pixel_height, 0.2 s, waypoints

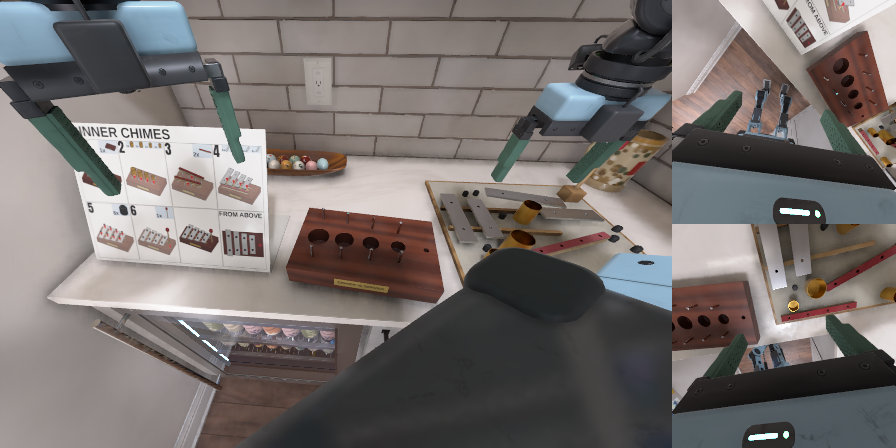R 322 194 309, 2 100 8, 100 -2 -4, 110. L -167 121 211, 0 100 0, 86 0 51, 110. Base. Camera 439, 0 71 71, 100 0 0

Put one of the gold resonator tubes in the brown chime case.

R545177232500511501500 L177162318 B500500500
